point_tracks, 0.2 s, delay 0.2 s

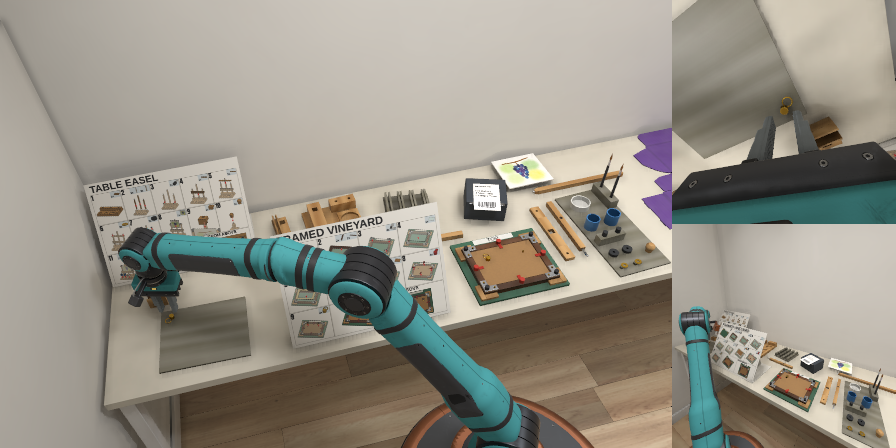R -444 219 1491, 6 71 70, -100 1 8, 26. Base. Camera 2008, -6 -71 -70
0: (153.6, 276.7, 1.406)
1: (175.3, 305.9, 1.489)
2: (158.4, 305.8, 1.493)
base: (0.000, 0.000, 0.000)

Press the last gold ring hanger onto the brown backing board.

0: (156.6, 284.3, 1.426)
1: (177.8, 312.7, 1.509)
2: (161.1, 312.6, 1.513)
